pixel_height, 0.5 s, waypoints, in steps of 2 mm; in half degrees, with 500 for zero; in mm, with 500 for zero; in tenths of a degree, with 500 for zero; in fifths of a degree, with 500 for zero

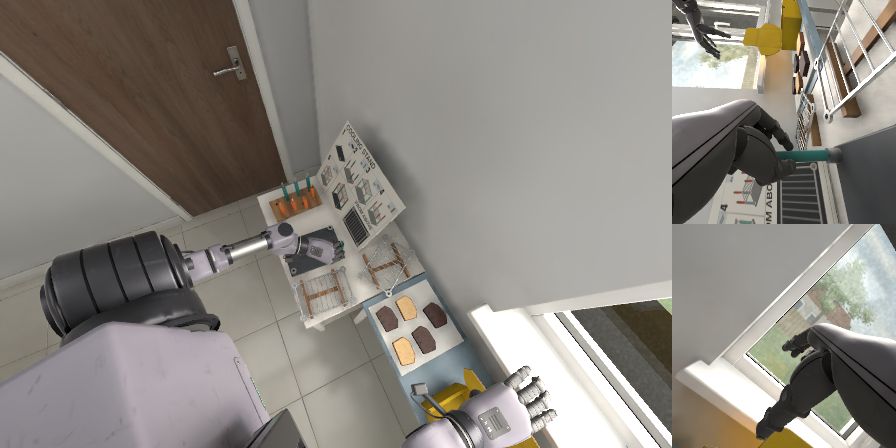R 339 594 -83, 65 74 16, 66 -65 37, 96, tips 15 -12 123, 26 105 124, 5 106 125, -16 106 122, -40 102 103. L 15 849 301, 65 61 47, -70 23 67, 5, tips 14 -32 124, 21 -58 126, 5 -45 63, -12 -43 55, -28 -40 50. Base. Head 55 65. Camera 1722, 0 90 43, 100 0 0

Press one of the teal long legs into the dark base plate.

R502385564 L339248437500500500514t501510500i501489500m500500506r500503506l501503505 B501500500 E499500
